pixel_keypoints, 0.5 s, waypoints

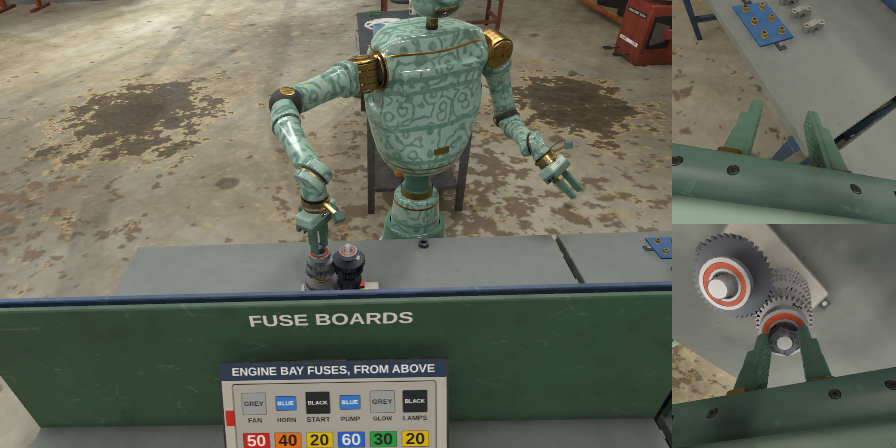R -43 55 1245, 5 80 60, -56 51 -65, 29. L 779 -106 1563, 64 76 -11, -66 46 -59, 45. Base. Camera 1018, -5 -80 -60

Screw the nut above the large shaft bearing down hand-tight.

R478471497485525489479531505 L711409500732456500740444500 B500500501
